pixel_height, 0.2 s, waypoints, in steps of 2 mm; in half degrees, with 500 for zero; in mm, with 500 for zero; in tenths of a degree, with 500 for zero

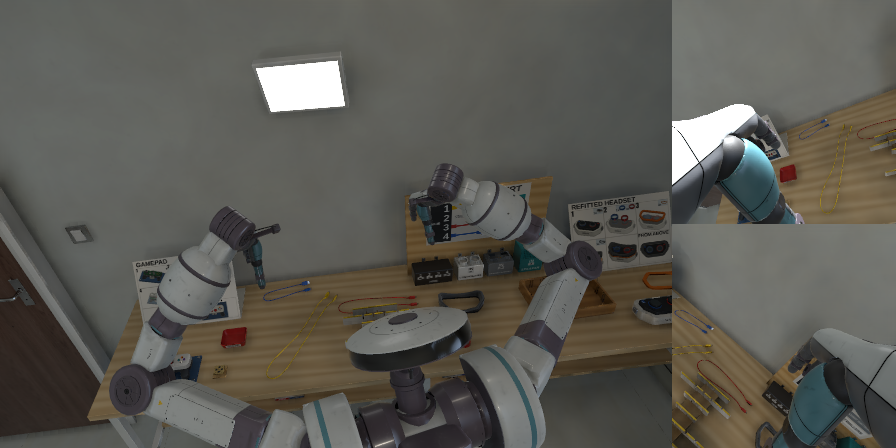R 176 871 1182, 0 100 0, -26 0 97, 81, tips 22 -12 152, 21 124 154, 8 54 93. L -323 815 985, 4 100 -1, 30 -2 -96, 81, tips 22 12 152, 22 -124 154, 8 -54 93. Base. Camera 2186, -7 57 82, 99 12 0

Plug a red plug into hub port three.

R420233636500503500487t500509501i500487501m500500501 L267267671498491488487t500491501i500513501m500500500 B500500500
